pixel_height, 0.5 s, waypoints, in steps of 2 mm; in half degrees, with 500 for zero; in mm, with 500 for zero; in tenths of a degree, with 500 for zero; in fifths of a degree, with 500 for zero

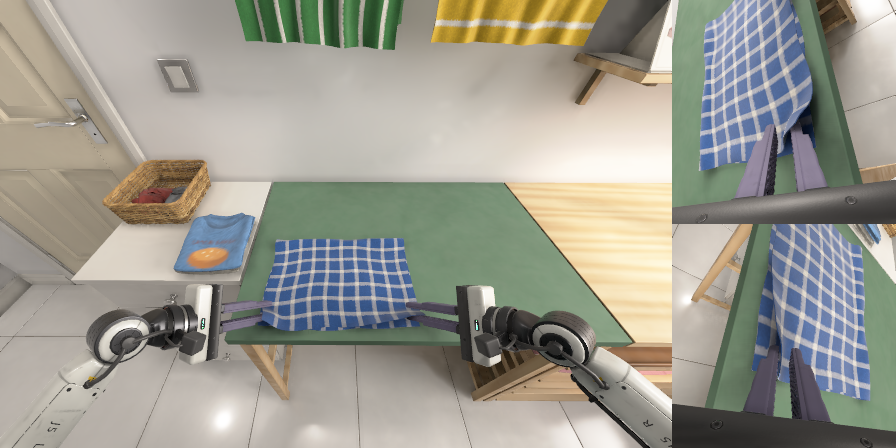R 177 537 257, -57 67 47, 0 -58 82, 14. L -163 537 258, 58 67 47, 0 57 -82, 17. Base. Head 0 45. Camera 1344, 0 71 71, 100 0 0

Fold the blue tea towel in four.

R417314404500500500503 L259313404500500500500 B500500500
